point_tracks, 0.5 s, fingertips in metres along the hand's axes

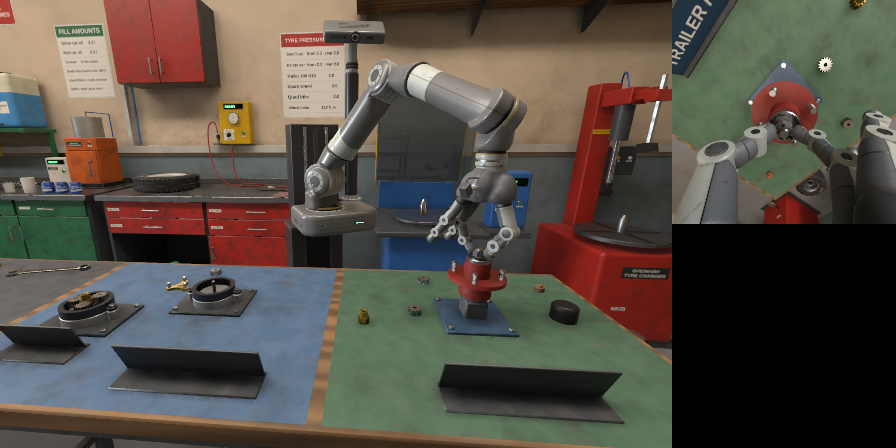R 322 51 694, 1 96 26, -59 -21 78, 19, tips 0 -22 175, 30 108 170, 0 20 177, -30 101 174. Base. Camera 1261, -1 -96 -26
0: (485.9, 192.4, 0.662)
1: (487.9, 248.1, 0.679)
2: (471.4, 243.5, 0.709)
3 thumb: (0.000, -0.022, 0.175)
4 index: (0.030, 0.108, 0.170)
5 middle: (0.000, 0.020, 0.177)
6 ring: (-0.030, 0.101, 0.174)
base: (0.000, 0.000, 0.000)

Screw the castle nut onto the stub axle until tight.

0: (486.0, 191.4, 0.662)
1: (488.9, 247.4, 0.677)
2: (470.7, 242.4, 0.710)
3 thumb: (0.000, -0.025, 0.176)
5 middle: (0.000, 0.022, 0.178)
6 ring: (-0.030, 0.102, 0.175)
